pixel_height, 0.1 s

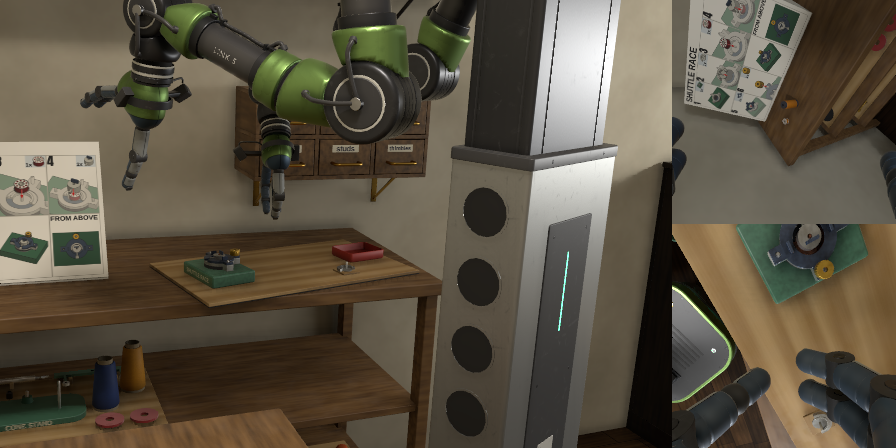R -110 346 1572, -2 100 7, -26 -8 96, 17, tips 0 -18 146, 12 17 147, -12 17 147. L -342 174 1229, -57 64 52, 47 77 -43, 126, tips 0 75 145, 12 -74 147, -12 -74 147. Base. Camera 512, 1 23 97, 100 -5 0

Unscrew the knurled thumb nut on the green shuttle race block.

R271208163500500500501t500500500i500500500m500500500 L109140336500500500500i500500500m500500500 B540490531
